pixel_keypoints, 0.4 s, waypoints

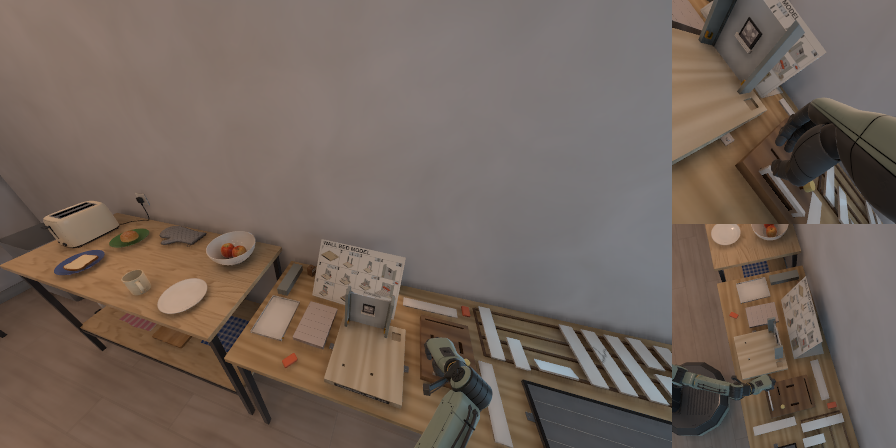R 349 491 794, 17 74 65, -1 -66 75, 23, tips 20 35 148, 31 77 149, 8 77 149, -14 48 79. Base. Head 31 33. Camera 957, 0 -84 -55

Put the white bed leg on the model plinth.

R628691505619729484617705497t500499501i500502500m500502501r500500501 B500500500 E500501
